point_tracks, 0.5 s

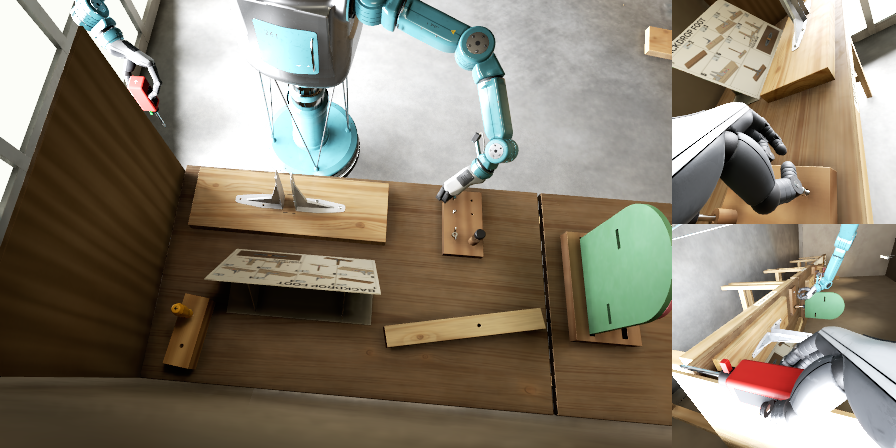R -532 -364 1220, -5 89 45, 100 8 -4, 36, tips 15 20 124, 21 70 125, 4 71 125. L 344 -88 1340, -1 34 94, 84 -51 19, 5, tips 18 -33 106, 18 -61 108, 6 -44 74. Base. Camera 1294, 1 -33 -94
0: (136.5, 45.2, 1.166)
1: (133.1, 91.0, 1.221)
2: (152.9, 92.4, 1.219)
3: (0.015, 0.020, 0.124)
4: (0.021, 0.070, 0.125)
5: (0.004, 0.071, 0.125)
10: (458.7, 176.9, 1.227)
11: (451.1, 192.0, 1.342)
12: (444.7, 196.0, 1.338)
13: (0.018, -0.033, 0.106)
14: (0.018, -0.061, 0.108)
15: (0.006, -0.044, 0.074)
base: (0.000, 0.000, 0.000)

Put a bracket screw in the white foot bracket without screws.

0: (136.4, 44.9, 1.165)
1: (135.7, 90.9, 1.220)
2: (150.2, 91.9, 1.218)
3: (0.017, 0.053, 0.114)
4: (0.020, 0.048, 0.118)
5: (0.005, 0.060, 0.121)
10: (467.7, 177.9, 1.229)
11: (459.6, 193.0, 1.344)
12: (452.8, 196.7, 1.340)
13: (0.018, -0.032, 0.107)
